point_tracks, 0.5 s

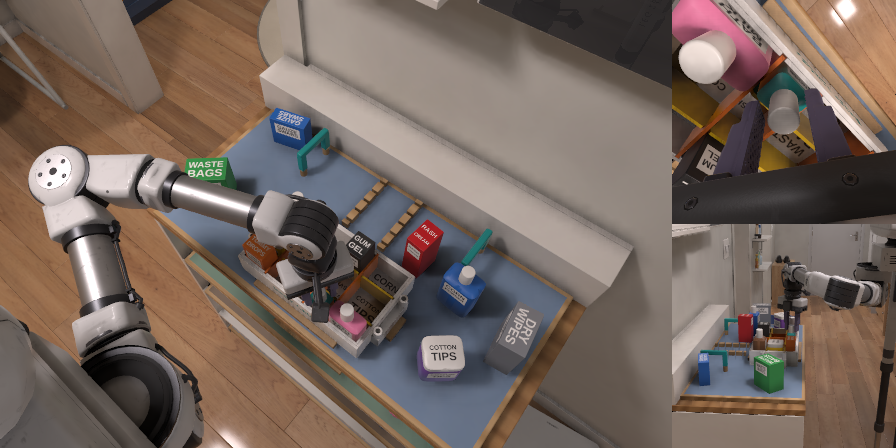R -28 120 860, 3 50 86, -94 32 -15, 34. Base. Camera 908, -3 -51 -86
0: (313.7, 262.3, 0.756)
1: (333.2, 287.3, 0.864)
2: (303.7, 297.9, 0.856)
base: (0.000, 0.000, 0.000)

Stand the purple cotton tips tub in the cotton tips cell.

0: (313.0, 249.4, 0.718)
1: (346.7, 272.5, 0.829)
2: (289.0, 293.1, 0.814)
